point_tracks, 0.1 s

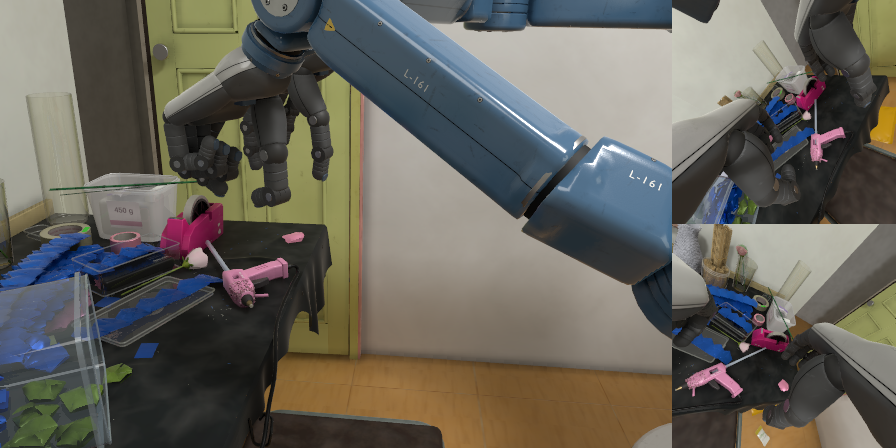R -71 -93 903, 2 94 33, -79 -19 58, 98, tips 21 8 177, 29 128 178, 6 126 178, -18 128 173, -39 130 153. L -119 -26 738, -2 94 34, 80 22 -56, 28, tips 23 -32 155, 24 -101 157, 9 -61 105, -14 -57 94, -30 -55 84. Camera 1139, 0 -94 -33
0: (284.2, 79.3, 0.863)
1: (318.3, 166.2, 0.869)
2: (259.5, 156.0, 0.937)
3: (0.021, 0.008, 0.177)
4: (0.029, 0.128, 0.178)
5: (0.006, 0.126, 0.178)
6: (-0.018, 0.128, 0.173)
7: (-0.039, 0.130, 0.153)
10: (233.7, 103.3, 0.697)
11: (251.9, 205.7, 0.724)
12: (224.0, 198.0, 0.751)
13: (0.023, -0.032, 0.155)
14: (0.024, -0.101, 0.157)
15: (0.009, -0.061, 0.105)
16: (-0.014, -0.057, 0.094)
17: (-0.030, -0.055, 0.084)

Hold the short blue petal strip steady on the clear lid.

0: (267.3, 92.4, 0.830)
1: (299.3, 184.3, 0.832)
2: (244.0, 169.6, 0.909)
3: (0.021, 0.005, 0.177)
4: (0.029, 0.127, 0.178)
5: (0.006, 0.127, 0.178)
7: (-0.039, 0.131, 0.154)
10: (233.9, 103.3, 0.697)
11: (252.2, 205.7, 0.725)
12: (224.3, 198.0, 0.752)
15: (0.009, -0.061, 0.106)
16: (-0.014, -0.058, 0.093)
